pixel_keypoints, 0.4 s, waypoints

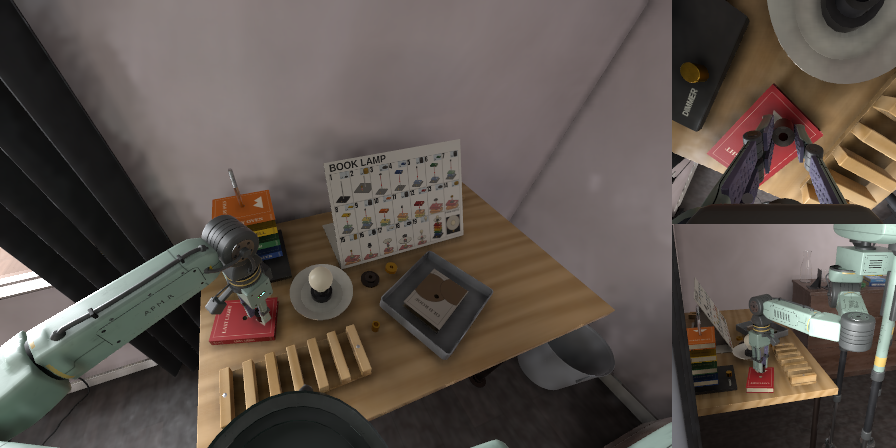R -176 204 609, 0 72 70, 76 45 -47, 25. Base. Head -20 44. Camera 620, 0 -72 -70

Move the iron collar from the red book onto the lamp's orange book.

R390508281402565315414580314 B500500500 E500500
